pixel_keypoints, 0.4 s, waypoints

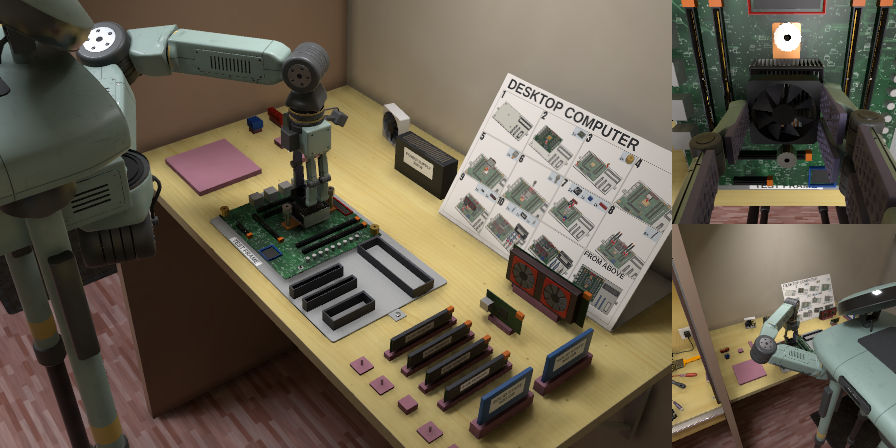R -54 -70 1470, -1 80 60, 58 49 -65, 49. Base. Camera 1761, 0 -80 -60

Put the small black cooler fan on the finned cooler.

R470363500463435498480456502 B499500500
